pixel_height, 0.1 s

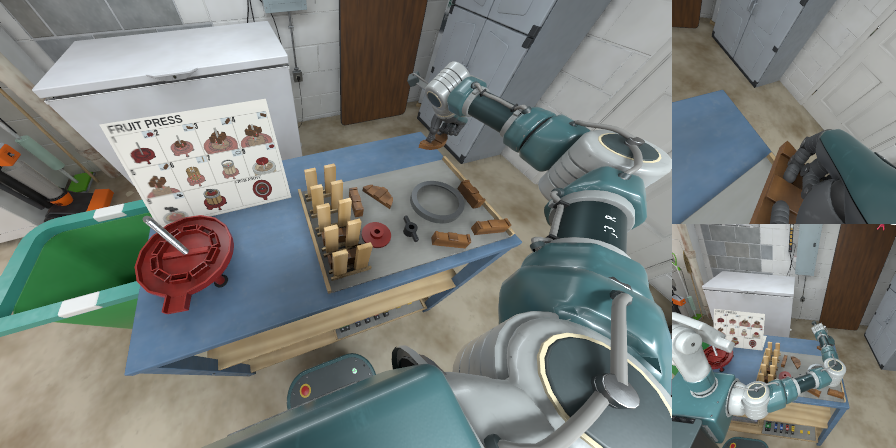R 313 432 625, -3 100 4, 77 -1 64, 10, tips 17 30 106, 18 65 108, 6 45 62, -10 42 56, -22 41 51. Base. Head -18 55. Camera 587, 0 82 57, 100 0 0

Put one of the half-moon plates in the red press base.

R417140166499473501490t500509497i500491496m500500500r500502499l500500500 B500500500 E500500
